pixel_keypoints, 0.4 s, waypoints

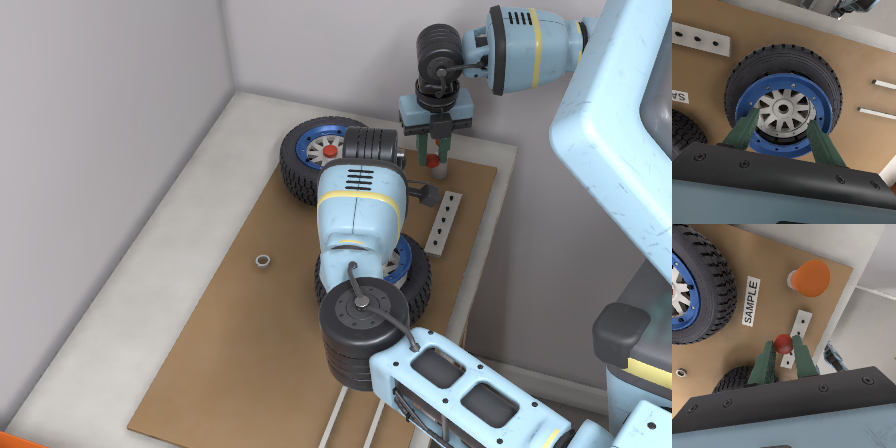R 164 -116 1387, 3 67 74, 99 -14 8, 25. L 56 46 1261, 4 68 73, -33 70 -63, 67. Base. Camera 1078, -4 -68 -74

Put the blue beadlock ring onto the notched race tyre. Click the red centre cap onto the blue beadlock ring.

R599315500589399501600396499 L536473511527585510545522512 B500500500
